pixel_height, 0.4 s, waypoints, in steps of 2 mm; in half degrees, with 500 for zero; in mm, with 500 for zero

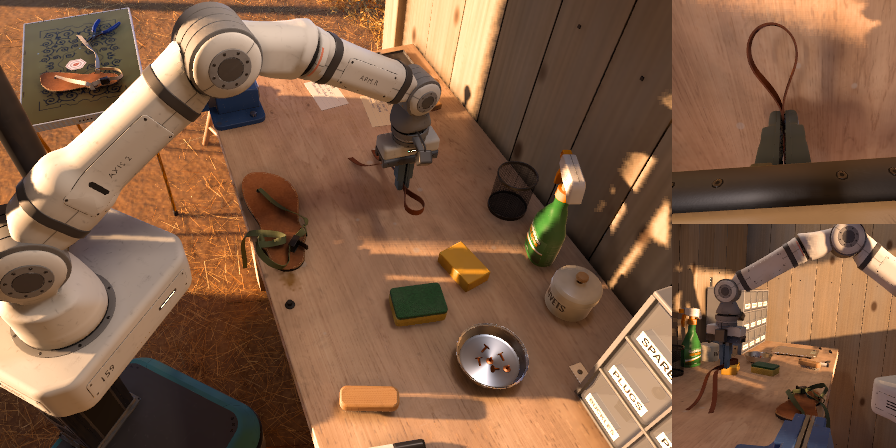R 138 787 786, -1 100 0, -96 -1 -28, 3. Camera 1748, 0 76 65, 100 0 0

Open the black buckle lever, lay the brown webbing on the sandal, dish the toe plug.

R383130534500499500498
